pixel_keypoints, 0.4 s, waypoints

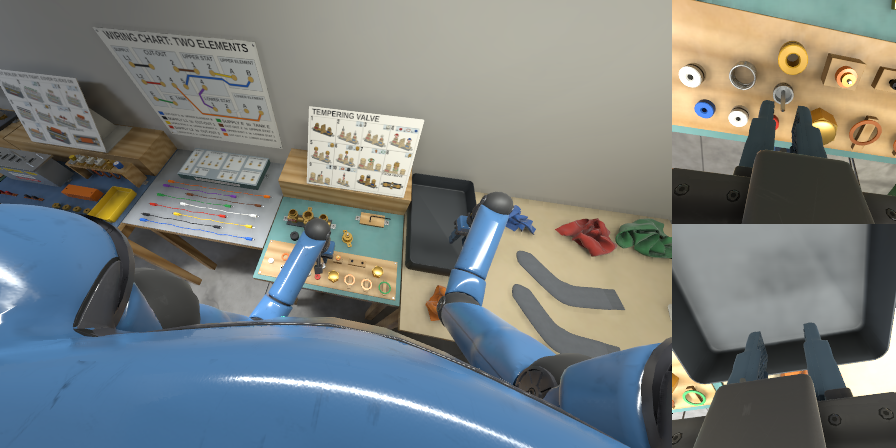R 448 59 820, 0 50 87, 98 16 -9, 36. L -54 131 853, 0 50 87, 98 16 -9, 19. Base. Head 11 60. Camera 882, 0 -50 -87

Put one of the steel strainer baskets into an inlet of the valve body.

R638498501 L483532501490553500480550500 B500500500 E500500
